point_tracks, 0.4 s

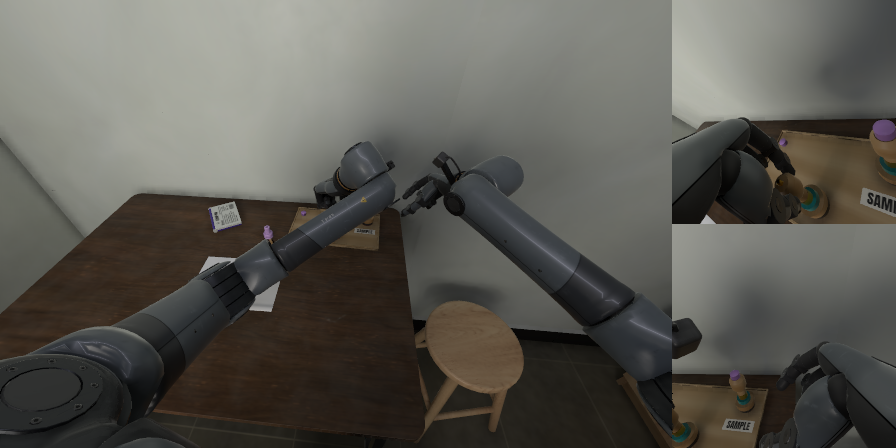R 180 -50 677, -61 50 62, 32 -56 76, 31, tips 17 13 124, 26 79 125, 6 44 75, -13 40 67. L -3 -31 731, 1 75 66, 67 49 -56, 9, tips 16 -28 123, 25 -63 125, 6 -45 63, -14 -43 56. Base. Head 21 41. Camera 552, 0 -75 -66
0: (449.8, 173.2, 0.603)
1: (406.4, 208.3, 0.658)
2: (408.9, 197.8, 0.697)
3: (0.017, 0.013, 0.124)
4: (0.026, 0.079, 0.125)
5: (0.006, 0.044, 0.075)
6: (-0.013, 0.040, 0.067)
10: (333.5, 172.1, 0.651)
11: (337.7, 213.9, 0.723)
12: (330.4, 208.8, 0.739)
13: (0.016, -0.028, 0.123)
14: (0.025, -0.063, 0.125)
15: (0.006, -0.045, 0.063)
16: (-0.014, -0.043, 0.056)
base: (0.000, 0.000, 0.000)
head: (0.360, 0.722)

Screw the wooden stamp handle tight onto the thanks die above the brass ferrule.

0: (449.7, 173.2, 0.603)
1: (406.3, 208.3, 0.657)
2: (408.8, 197.7, 0.697)
5: (0.006, 0.043, 0.075)
6: (-0.013, 0.040, 0.066)
10: (332.8, 174.2, 0.657)
11: (333.3, 215.5, 0.728)
12: (333.3, 210.8, 0.743)
13: (0.023, -0.059, 0.111)
14: (0.022, -0.033, 0.110)
15: (0.006, -0.044, 0.064)
16: (-0.013, -0.043, 0.056)
head: (0.362, 0.720)
